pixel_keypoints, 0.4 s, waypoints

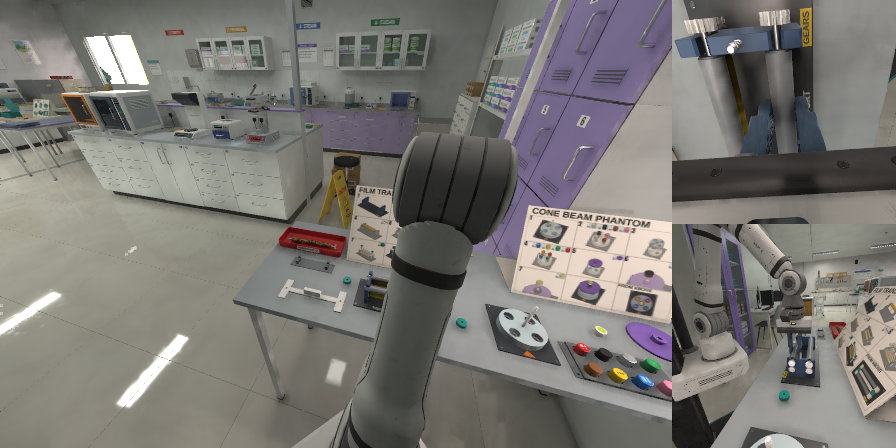R 231 220 700, 0 83 56, -28 53 -80, 19. Base. Camera 638, 0 -83 -55

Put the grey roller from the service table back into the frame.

R583565502575601497574613507 B500500500
